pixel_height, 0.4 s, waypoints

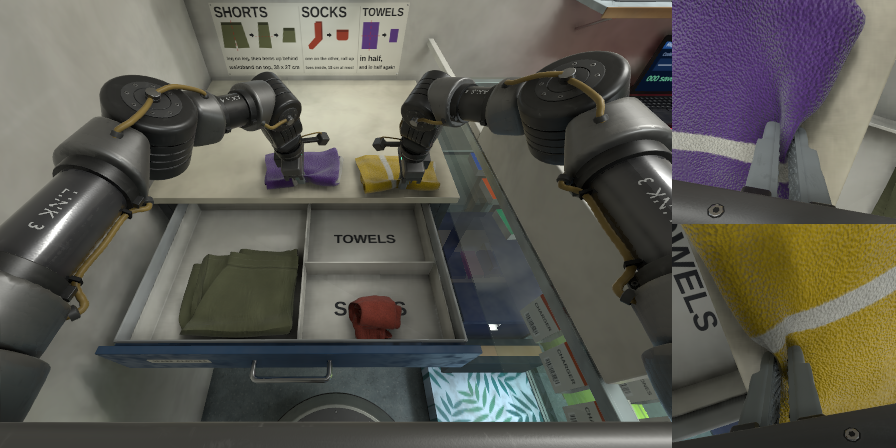R 186 545 581, 0 98 20, 1 -20 98, 8. L -99 545 601, 10 96 27, 3 26 -96, 9. Base. Head 0 52. Camera 706, 0 78 62, 100 0 0

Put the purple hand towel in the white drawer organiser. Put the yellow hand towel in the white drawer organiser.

R404173196499500500496 L300178157499500500496 B499500500
